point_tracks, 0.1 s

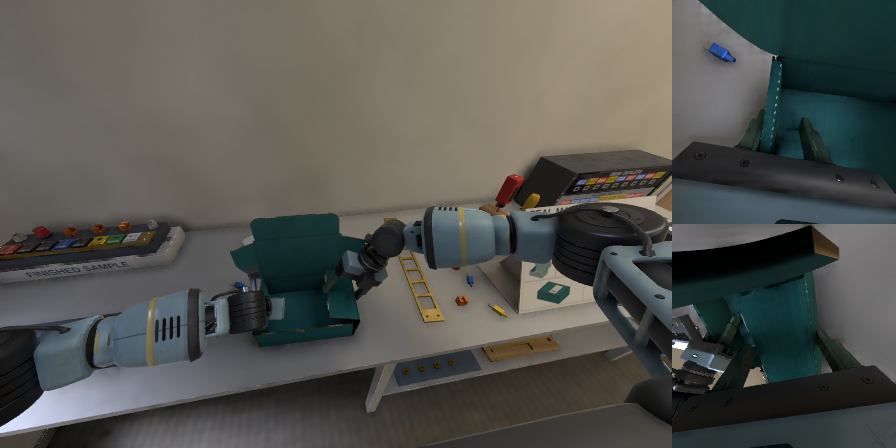R 17 179 594, -50 71 50, 86 32 40, 86. L -189 232 632, -8 30 95, 100 3 7, 44. Base. Camera 1388, 0 -77 -64
0: (367.2, 261.9, 0.535)
1: (323.9, 286.1, 0.573)
2: (357.8, 294.2, 0.615)
10: (257.7, 307.8, 0.518)
11: (279.7, 305.2, 0.635)
12: (256.6, 305.2, 0.630)
base: (0.000, 0.000, 0.000)

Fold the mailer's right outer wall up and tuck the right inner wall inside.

0: (367.2, 262.1, 0.535)
1: (324.0, 286.1, 0.573)
2: (357.7, 294.3, 0.615)
10: (257.8, 308.2, 0.519)
11: (279.8, 305.4, 0.635)
12: (256.8, 305.4, 0.631)
base: (0.000, 0.000, 0.001)
